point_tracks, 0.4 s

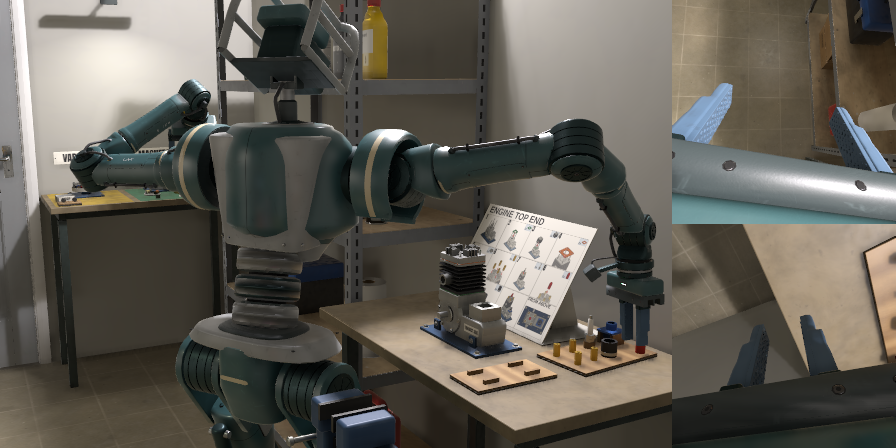R 576 217 1485, 6 99 15, -29 -13 95, 32. L -376 -184 2026, -16 61 77, 97 -5 24, 95. Base. Camera 612, -1 -98 -18
0: (633.5, 274.7, 1.467)
1: (642.6, 339.1, 1.460)
2: (624.9, 331.9, 1.510)
10: (193.0, 120.3, 1.933)
11: (214.0, 152.4, 2.040)
12: (169.7, 153.5, 2.012)
base: (0.000, 0.000, 0.000)

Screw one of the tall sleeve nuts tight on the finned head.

0: (629.6, 285.7, 1.461)
1: (634.2, 350.5, 1.458)
2: (617.5, 341.8, 1.507)
